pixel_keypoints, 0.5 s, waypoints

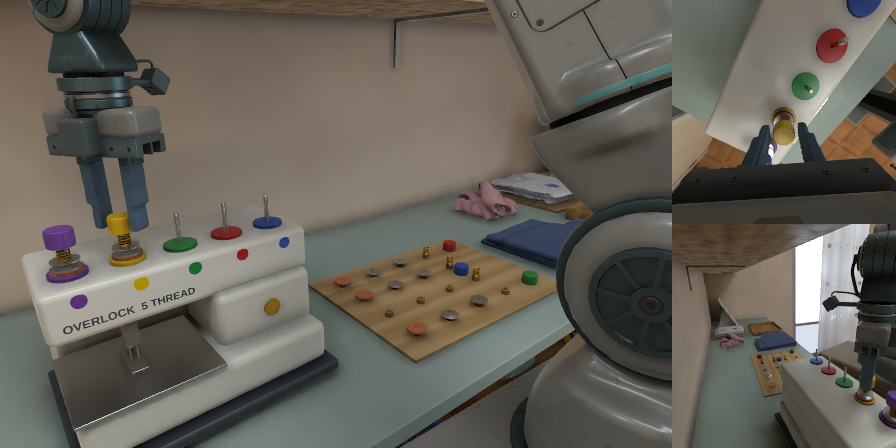R -243 -7 511, 2 94 33, 96 7 -26, 36. Base. Camera 418, -2 -94 -34

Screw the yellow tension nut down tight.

R264325499262490483308488516
